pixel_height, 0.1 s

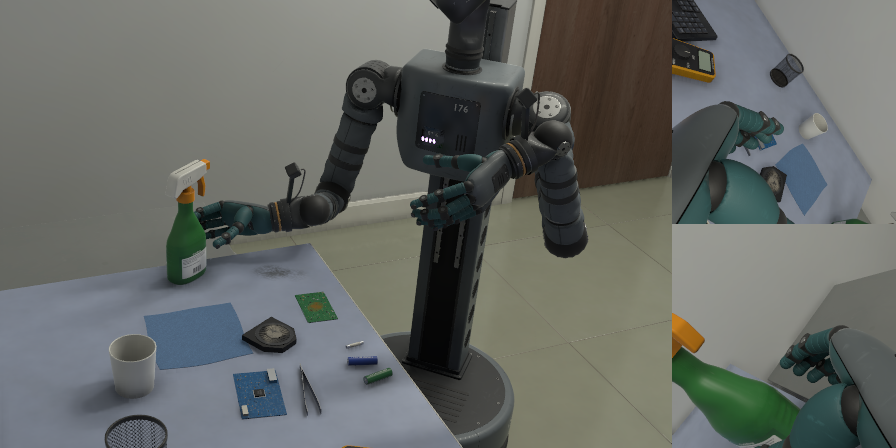R -197 886 1535, -65 19 -74, -75 0 66, 75, tips 15 3 125, 21 93 126, 4 95 125, -12 95 122, -28 96 106. L 182 660 1342, -92 27 28, 21 -27 94, 96, tips 15 12 123, 21 -106 124, 4 -106 125, -13 -107 122, -28 -104 102. Camera 1078, 3 48 87, 100 -6 0

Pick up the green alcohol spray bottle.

R192239188500500500503t500496499i500501500m500499500r500500500l500499500 L424182418500500500500
